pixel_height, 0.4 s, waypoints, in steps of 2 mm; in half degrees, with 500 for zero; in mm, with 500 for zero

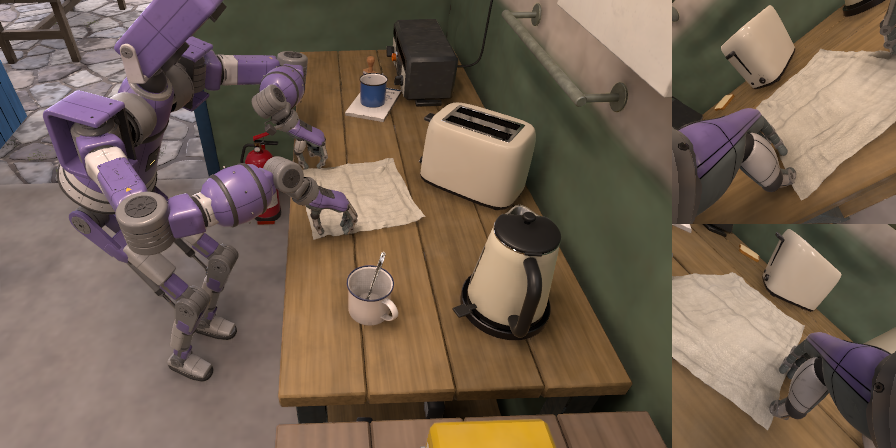R -21 800 904, 3 100 1, 95 -3 30, 43, tips 13 17 125, 21 75 125, 4 75 125, -13 74 122. L -80 800 1170, -1 100 0, -100 -1 -7, 11, tips 16 -29 123, 16 -66 124, 6 -43 69, -10 -40 61. Camera 1691, -1 66 75, 100 2 0

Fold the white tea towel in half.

R358218449498506504481t503511498i500493499m500497500r500499500 L333160449500491501509t499506501i499494501m500500504r500500505
